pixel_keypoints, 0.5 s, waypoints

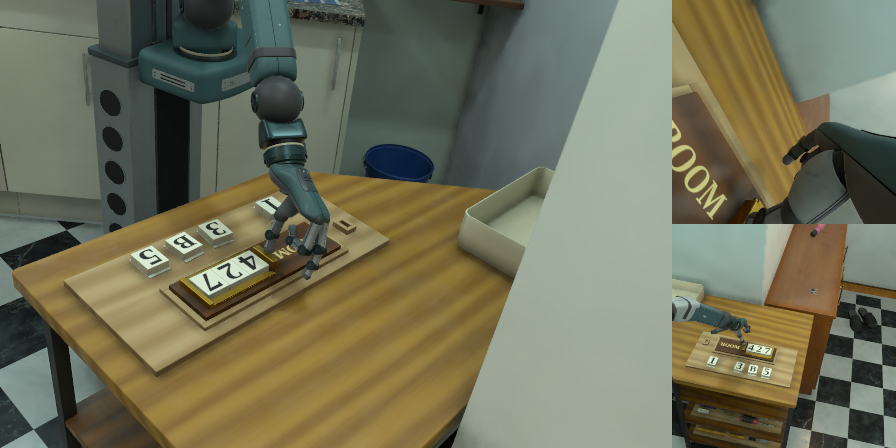R -73 50 982, -38 90 22, 75 43 -50, 47, tips 21 5 125, 15 90 126, 6 44 74. Camera 660, 14 -82 -56

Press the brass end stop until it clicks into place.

R481442502436534503469566501t494499499i500500500m500500500
